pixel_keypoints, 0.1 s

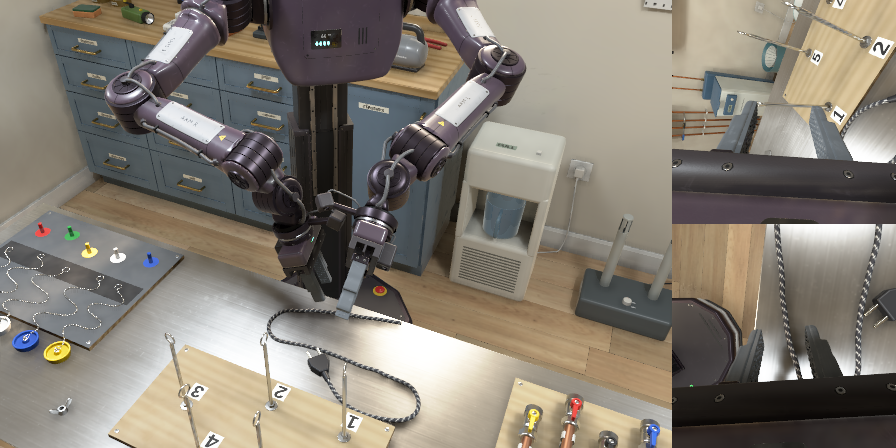R -27 114 1121, 34 79 52, -22 60 -77, 40. L 13 124 905, -34 89 -30, -2 32 95, 50. Camera 841, 0 -79 -61

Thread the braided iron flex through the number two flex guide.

R461515500 L534514500
